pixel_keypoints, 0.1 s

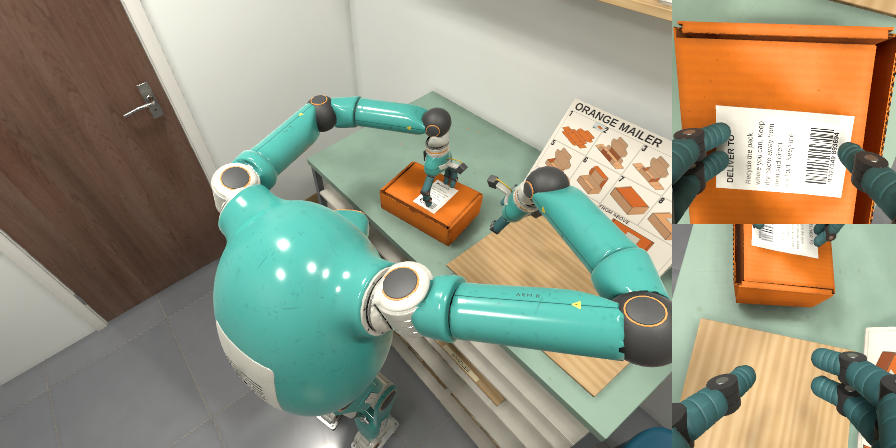R 393 -24 984, 5 19 98, 60 -79 12, 40, tips 0 -30 145, 12 28 146, -12 28 147. L 294 -92 1189, 21 67 72, -69 62 -37, 80, tips 0 49 146, 12 -47 147, -12 -49 147. Base. Camera 979, -12 -65 -75

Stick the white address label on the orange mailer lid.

R684465501658498501670471500t500500500i500500500m500500500 L605409499593473499616440502t500503500i500496500m500498500
